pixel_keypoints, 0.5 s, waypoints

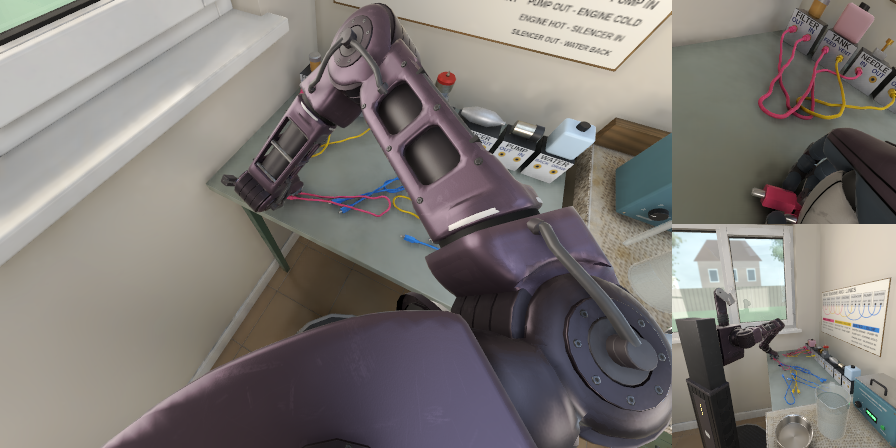R -138 -77 629, -19 38 91, 44 -80 42, 10, tips 15 24 90, 15 55 91, 5 37 62, -8 34 56, -18 33 51. Base. Head -19 62. Camera 517, 0 -47 -88

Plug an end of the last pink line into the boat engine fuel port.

R446415504444460507448451500t501513494i503485494m500500498r500500498l500500498 B500500500 E501500
